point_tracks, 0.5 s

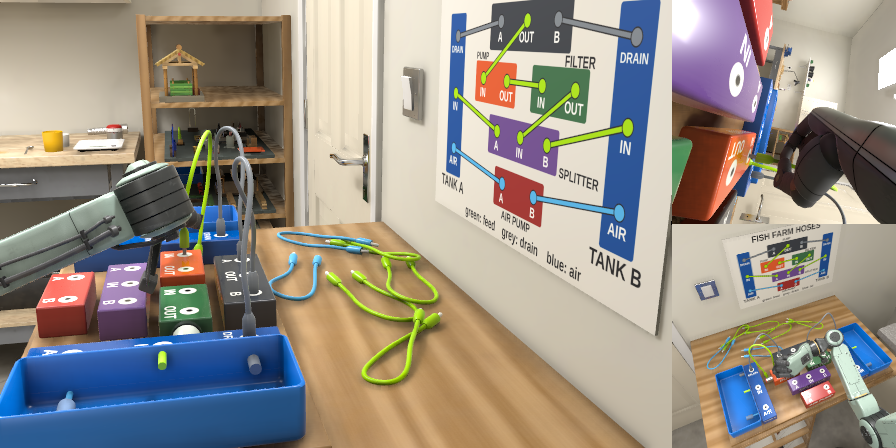R -221 -12 1062, 39 15 91, -85 -32 42, 0, tips 23 48 129, 25 64 133, 8 54 76, -14 52 67. Base. Camera 371, 0 -97 -25
0: (130.6, 199.8, 0.953)
1: (189.1, 216.8, 1.057)
2: (178.7, 212.5, 1.066)
3: (0.023, 0.048, 0.129)
4: (0.025, 0.064, 0.133)
5: (0.008, 0.054, 0.076)
6: (-0.014, 0.052, 0.067)
base: (0.000, 0.000, 0.000)

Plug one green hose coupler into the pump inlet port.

0: (129.3, 201.9, 0.948)
1: (188.2, 218.9, 1.052)
2: (177.6, 215.2, 1.061)
3: (0.027, 0.071, 0.112)
4: (0.031, 0.039, 0.112)
5: (0.008, 0.055, 0.076)
